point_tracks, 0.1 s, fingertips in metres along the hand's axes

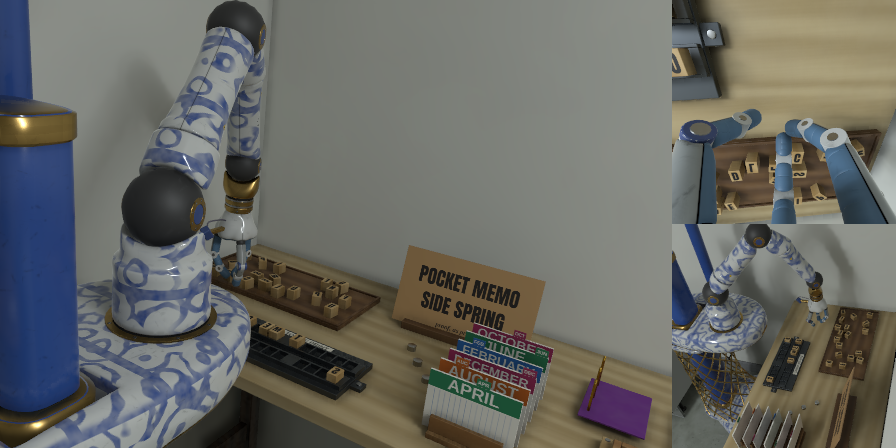R -231 108 1346, -16 93 33, -43 -37 83, 21, tips 0 -36 146, 8 5 146, -8 5 147. Base. Camera 611, 10 -95 -30
0: (235.9, 221.2, 1.306)
1: (233.0, 275.9, 1.329)
2: (227.7, 267.9, 1.363)
3 thumb: (0.000, -0.036, 0.146)
4 index: (0.008, 0.005, 0.146)
5 middle: (-0.008, 0.005, 0.147)
base: (0.000, 0.000, 0.000)

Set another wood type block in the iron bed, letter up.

0: (230.5, 213.1, 1.355)
1: (225.4, 265.6, 1.379)
2: (224.8, 257.8, 1.415)
4 index: (0.008, 0.005, 0.147)
5 middle: (-0.008, 0.004, 0.147)
